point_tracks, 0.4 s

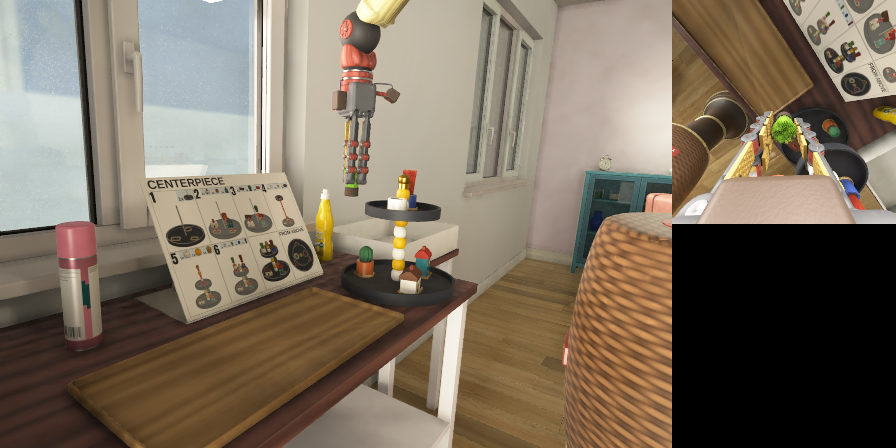R 33 -107 863, -5 98 18, -33 -19 93, 34. Base. Camera 361, 4 -98 -19
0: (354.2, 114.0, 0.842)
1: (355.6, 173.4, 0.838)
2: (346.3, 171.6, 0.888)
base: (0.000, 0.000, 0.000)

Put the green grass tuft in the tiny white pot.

0: (383.7, 103.3, 0.908)
1: (385.2, 158.4, 0.906)
2: (375.4, 157.4, 0.954)
